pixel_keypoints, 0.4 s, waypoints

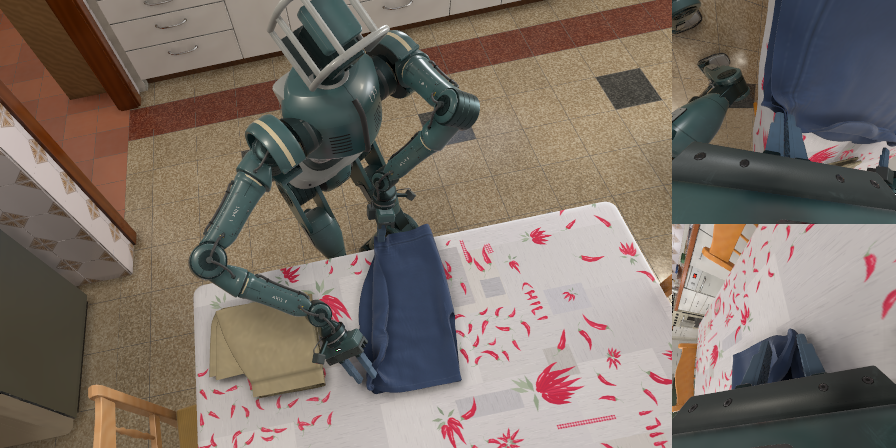R 75 390 1334, 58 80 16, -75 44 50, 36. L 135 38 1558, -1 79 61, 12 61 -79, 3. Base. Camera 1404, -11 -51 -85

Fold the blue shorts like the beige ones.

R490652486525701486509711486 L546469500544522498543512502 B500500500
